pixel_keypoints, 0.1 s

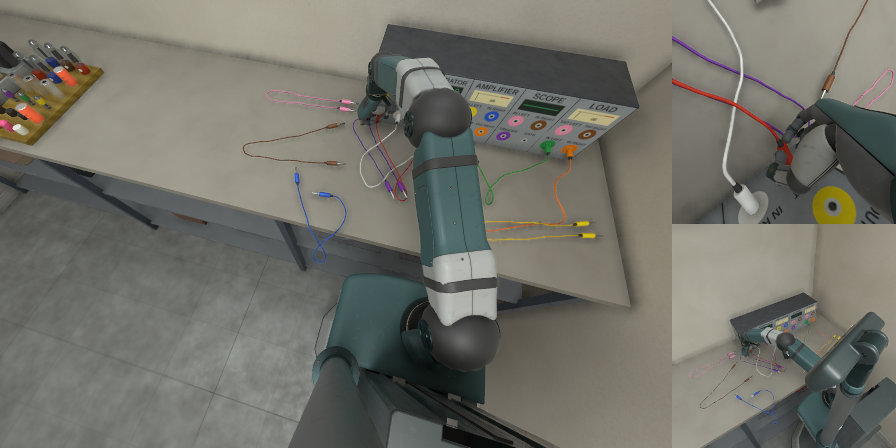R 151 -366 895, 57 8 81, -82 12 56, 6, tips 19 32 106, 19 62 108, 7 44 64. Base. Camera 1558, 0 -41 -91

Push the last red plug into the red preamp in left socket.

R524325495544346496537350496t499500500i499501500m500498506 B500500500
